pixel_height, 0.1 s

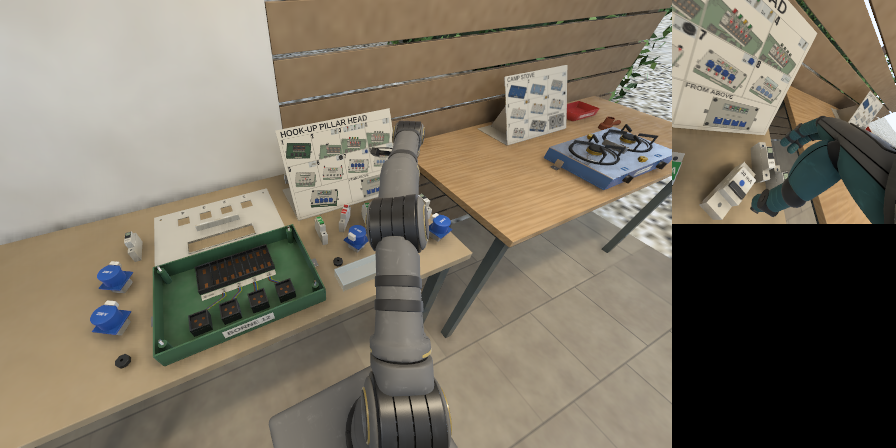R 195 505 721, 0 100 -1, 35 1 94, 64, tips 13 1 105, 18 78 105, 3 78 105. Base. Camera 679, 0 70 71, 100 0 0

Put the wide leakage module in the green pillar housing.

R398190114501509500501t500500500i500500500m500500500
